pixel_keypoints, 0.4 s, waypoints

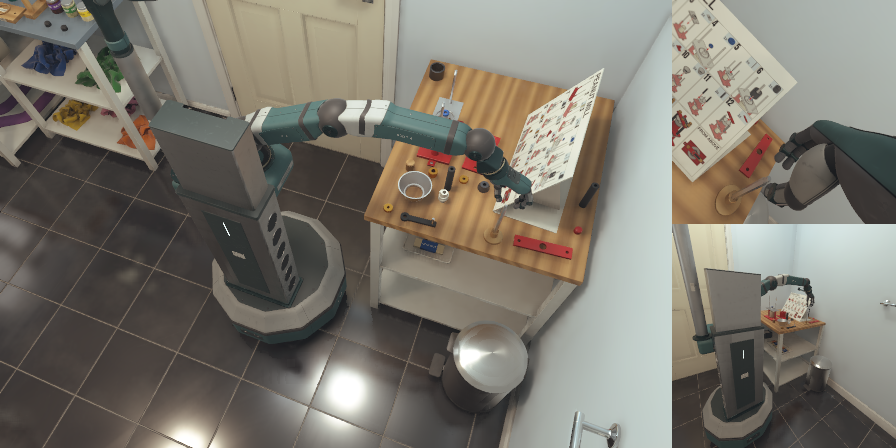R 457 -63 1364, 6 51 86, 94 27 -22, 30, tips 15 24 124, 24 69 125, 6 70 125. Base. Camera 2125, -6 -51 -86

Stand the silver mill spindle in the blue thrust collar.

R673453557653485553674493553t500501500i500500500m500500501 B500500500
